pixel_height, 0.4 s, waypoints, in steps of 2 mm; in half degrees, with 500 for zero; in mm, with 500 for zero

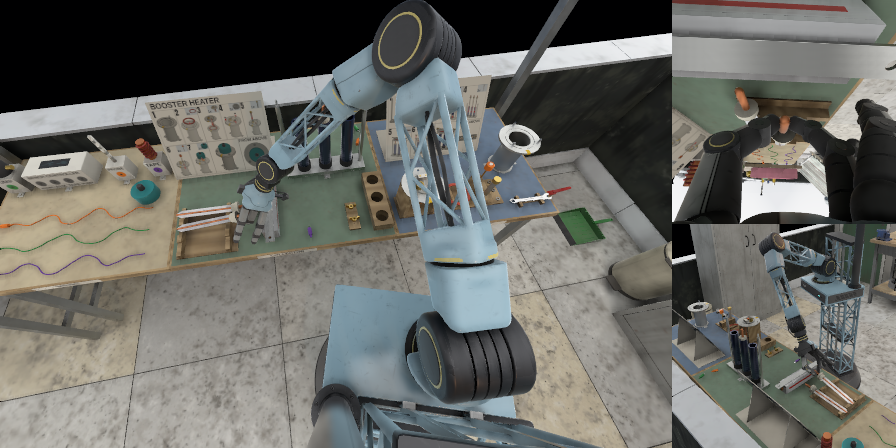R -321 848 496, -54 84 -8, 16 0 -99, 7, tips 0 -16 175, 30 100 175, 0 14 178, -30 103 174. Camera 1687, 0 88 47, 100 0 0

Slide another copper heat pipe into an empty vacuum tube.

R243200455496508501493t500519491i500497501m500471485r500505497
